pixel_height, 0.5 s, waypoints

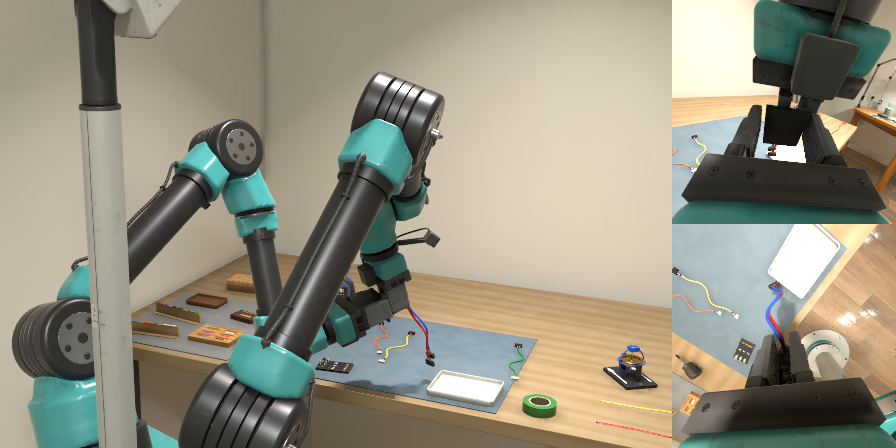R 121 554 1566, 31 94 13, 38 0 -93, 16. L 85 560 1564, 88 -29 37, 39 0 -92, 52. Camera 739, 0 25 97, 100 -1 0

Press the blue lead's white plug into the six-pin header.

R395300185500500500484 L375302182501500499500
